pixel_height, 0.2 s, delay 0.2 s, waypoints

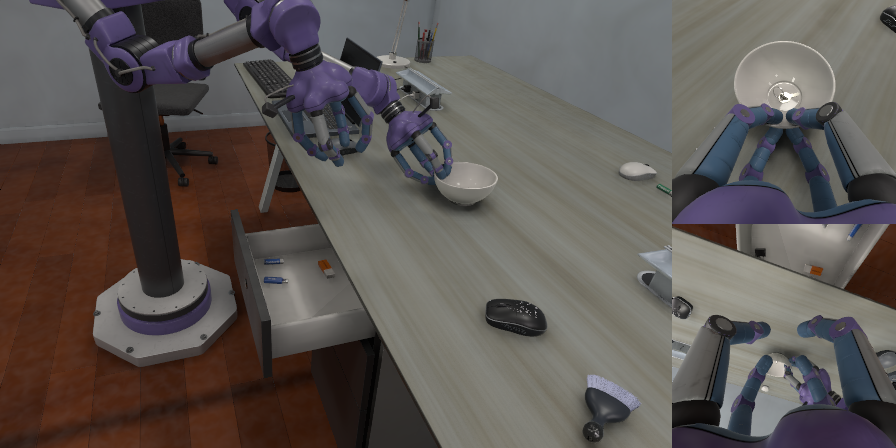R 32 412 908, 38 92 2, 16 -9 98, 60, tips 0 -40 179, 39 0 179, 0 40 179, -39 0 179. L 290 545 1076, 62 61 -48, -8 -56 -82, 15, tips 0 18 177, 16 0 176, -1 -17 177, -18 0 178. Camera 756, 3 55 83, 100 -5 0

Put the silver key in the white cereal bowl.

R340148344501500500501t500500500i500500500m500500500r501500500 L444173213500497500486t499496499i497495498m502509495r512506493
